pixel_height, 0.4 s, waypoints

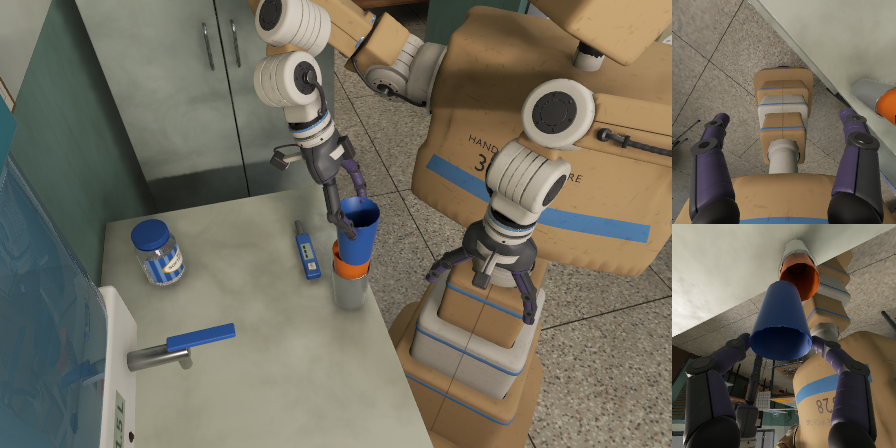R 34 522 515, 41 91 -11, 24 1 97, 64, tips 0 -44 146, 0 36 146. L 216 576 394, 0 100 0, -87 0 50, 126, tips 0 75 146, 0 -74 147. Camera 796, 0 73 68, 100 0 0

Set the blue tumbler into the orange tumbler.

R352201267501492500485t500509499i500486498 L478294221
